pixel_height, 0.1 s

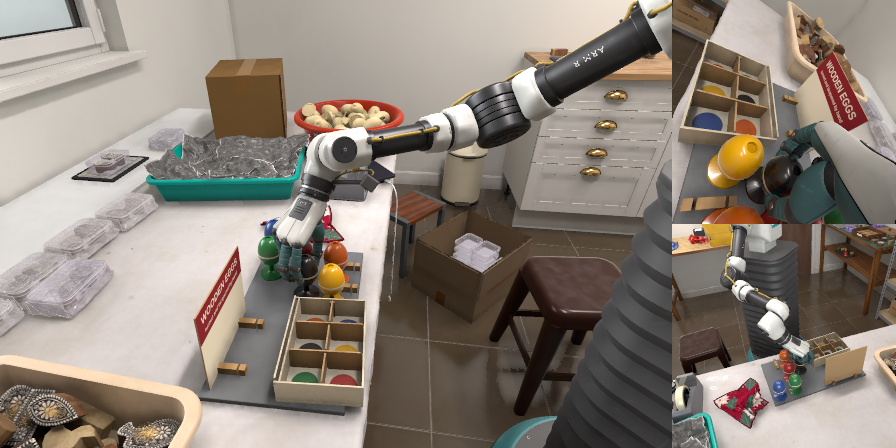R -66 474 614, 0 100 0, -57 0 -82, 41, tips 15 18 124, 24 74 125, 6 74 125, -10 40 64, -21 40 58. Base. Camera 546, -1 52 85, 100 2 0

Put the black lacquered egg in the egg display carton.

R303255103500500500485t501513498i499493499m500494499r500500498l501500498 B500500500
